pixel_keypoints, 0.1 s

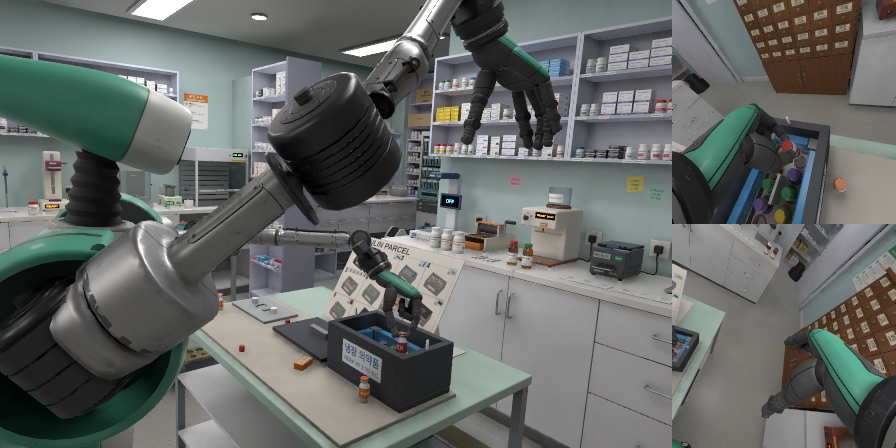R 239 -123 658, -5 99 15, 92 -1 38, 96, tips 15 -12 123, 21 106 124, 4 106 125, -13 107 122, -28 104 102. L 144 234 990, -7 98 -18, -97 -2 25, 5, tips 15 -33 124, 16 -61 125, 7 -45 63, -10 -42 56, -22 -42 51. Base. Camera 523, 4 -99 -15

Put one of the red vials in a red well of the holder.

R672242500 L567579502560661501569662502t500488497i502510497m500500500r500501501l501500500 B500500500
